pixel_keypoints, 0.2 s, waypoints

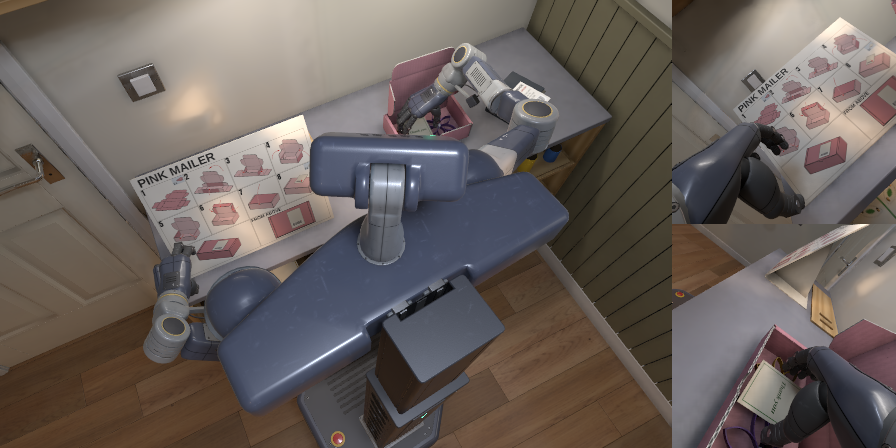R 246 -280 1374, 3 47 88, -95 29 -12, 83, tips 15 -2 124, 21 96 126, 4 96 126, -13 97 122, -28 98 106. L -327 105 1067, -5 5 100, 20 98 -4, 65, tips 15 -7 124, 24 -87 125, 6 -86 125, -10 -40 66, -22 -39 60. Base. Camera 1961, -4 -47 -88

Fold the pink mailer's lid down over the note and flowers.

R590302478600341479569353480t500500500i500500500m500500500r500500500l500500500 L341571500359596500352538500t500500500i500500500m500501501r500500500l500500500 B500500500
